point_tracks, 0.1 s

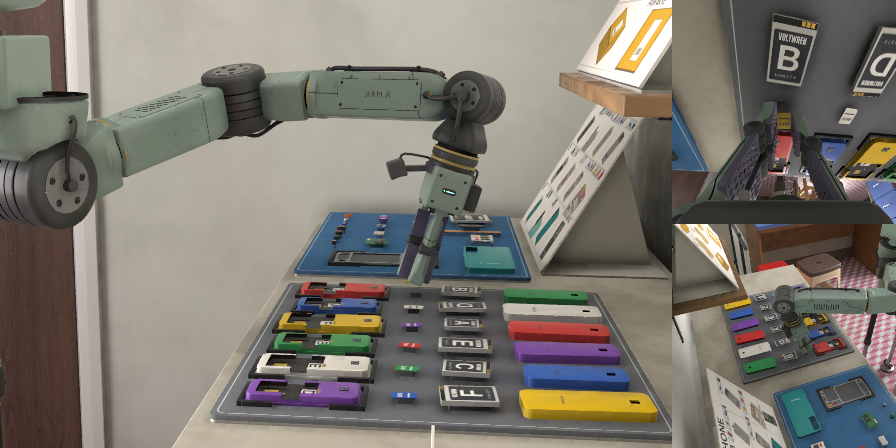R 112 63 1394, -30 94 18, 2 19 -98, 15. Base. Camera 369, 1 -98 -19
0: (443.9, 186.4, 1.373)
1: (415.3, 266.0, 1.411)
2: (417.7, 271.8, 1.377)
base: (0.000, 0.000, 0.000)

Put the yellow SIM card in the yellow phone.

0: (426.1, 181.5, 1.352)
1: (401.4, 263.5, 1.390)
2: (403.0, 269.0, 1.358)
